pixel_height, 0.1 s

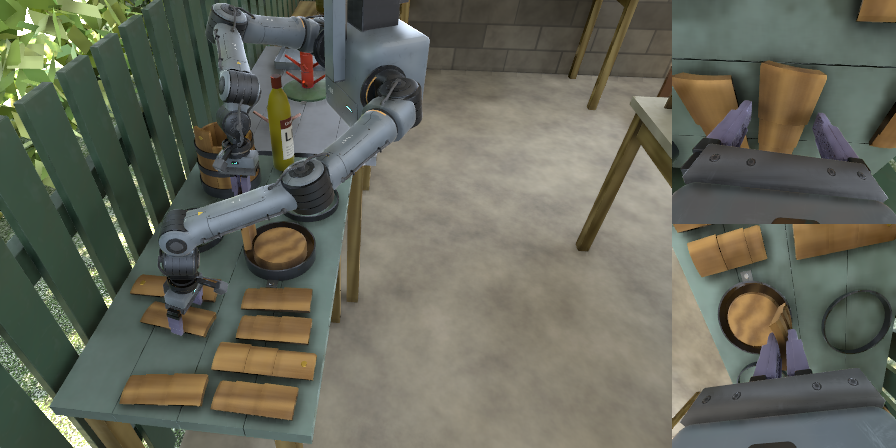R -253 756 977, -2 99 -12, -99 0 11, 14. L -378 934 724, -17 99 5, -26 0 -96, 86. Base. Camera 970, 0 66 75, 100 1 0

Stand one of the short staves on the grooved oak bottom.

R242198202500500500487 L187317023500500500500
